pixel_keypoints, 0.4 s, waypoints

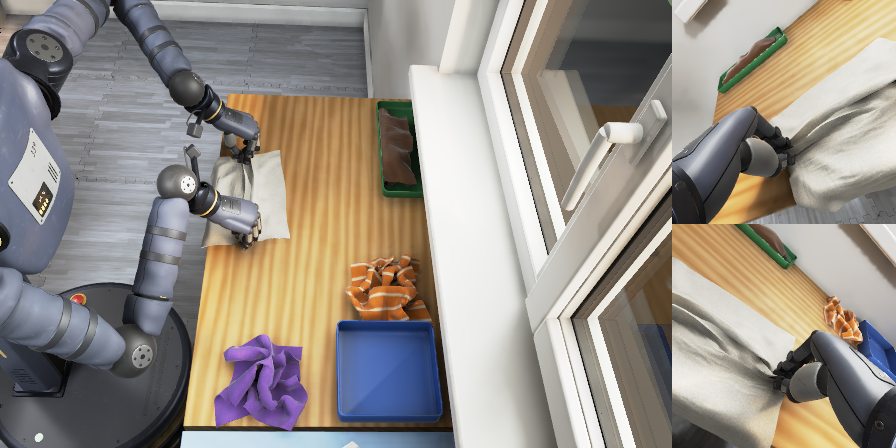R -197 19 1302, -4 56 83, 100 -5 8, 0, tips 14 37 125, 21 49 125, 4 49 126, -12 47 122, -27 49 109. L -214 -155 1429, -3 62 78, -100 4 -8, 0, tips 15 -37 125, 21 -50 126, 5 -47 125, -12 -47 122, -27 -49 110. Base. Camera 1846, 5 -59 -80

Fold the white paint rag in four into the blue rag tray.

R406459495405509495418508495t506541478i497477488m501489493r500500500l500501500 L407340496406398496418397497t506459477i497524488m499511494r500499500l500500500 B500500500
